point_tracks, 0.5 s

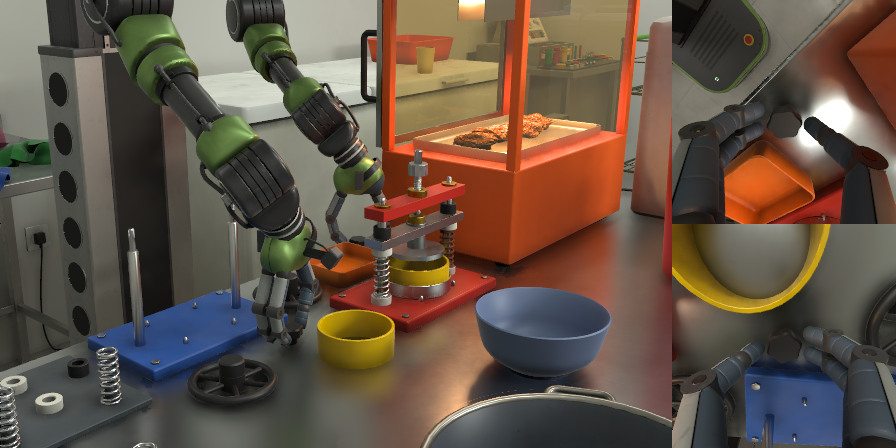R -64 140 1138, 0 96 29, -49 25 -83, 39, tips 0 -29 146, 12 28 147, -12 28 147. L 41 26 1512, 0 96 29, 100 0 0, 40, tips 0 29 145, 12 -28 146, -12 -28 147. Base. Camera 488, 0 -96 -29
0: (286.9, 241.8, 1.103)
1: (299.9, 317.2, 1.163)
2: (276.5, 332.5, 1.113)
3: (0.000, -0.029, 0.146)
4: (0.012, 0.028, 0.147)
5: (-0.012, 0.028, 0.147)
10: (357.7, 173.3, 1.477)
11: (373.9, 237.3, 1.512)
12: (340.8, 237.4, 1.512)
13: (0.000, 0.029, 0.145)
14: (0.012, -0.028, 0.146)
15: (-0.012, -0.028, 0.147)
base: (0.000, 0.000, 0.000)

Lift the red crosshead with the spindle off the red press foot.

0: (276.6, 212.1, 1.099)
1: (289.8, 290.9, 1.156)
2: (285.9, 305.6, 1.092)
3: (0.000, -0.032, 0.146)
4: (0.012, 0.031, 0.147)
5: (-0.012, 0.031, 0.147)
10: (355.5, 134.8, 1.425)
11: (381.3, 201.7, 1.446)
12: (341.4, 204.4, 1.454)
13: (0.000, 0.034, 0.145)
14: (0.012, -0.033, 0.146)
15: (-0.012, -0.033, 0.147)
